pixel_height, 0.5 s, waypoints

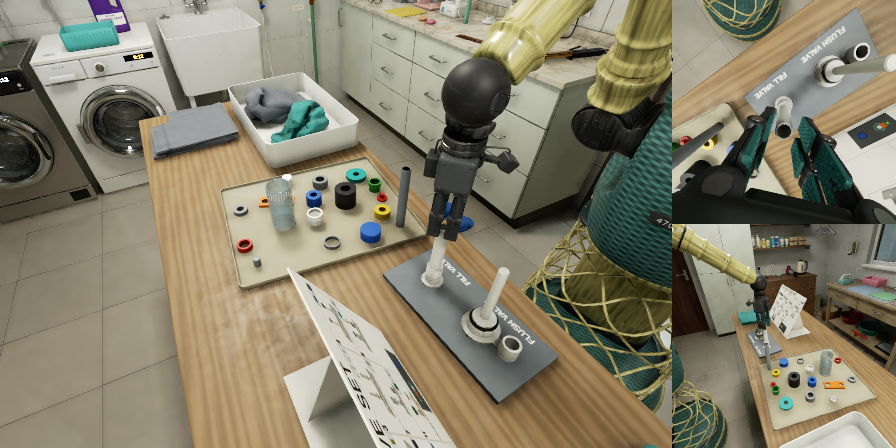R 179 434 478, 0 100 0, -39 0 -92, 32. Camera 612, -2 67 74, 100 3 0

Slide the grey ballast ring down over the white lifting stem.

R401186225494535491518
